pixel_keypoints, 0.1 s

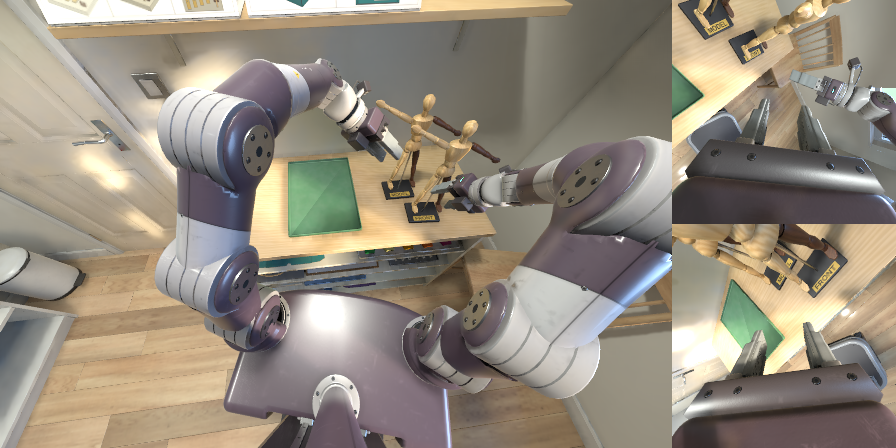R 314 -79 656, -24 -4 97, 72 67 20, 53. L 131 -175 556, 71 40 58, 58 13 -80, 41. Base. Camera 802, 0 -52 -85

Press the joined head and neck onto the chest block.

R640452500 L516347501557394499538399499 B500500500
